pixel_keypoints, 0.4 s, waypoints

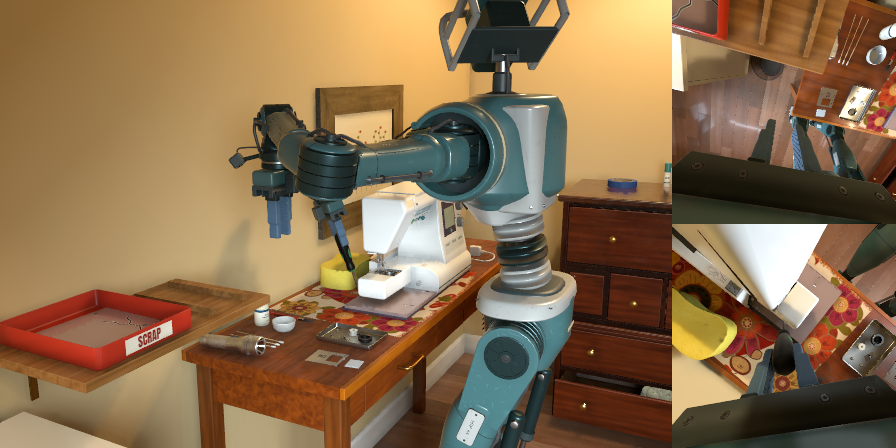R 15 45 1866, 34 92 22, 37 9 -93, 25. L -107 12 1318, 1 98 22, 48 -20 85, 24. Base. Camera 1382, -2 -98 -21

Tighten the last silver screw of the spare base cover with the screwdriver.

R489463500500525491508522510 L442415500451504502436512498 B500500500
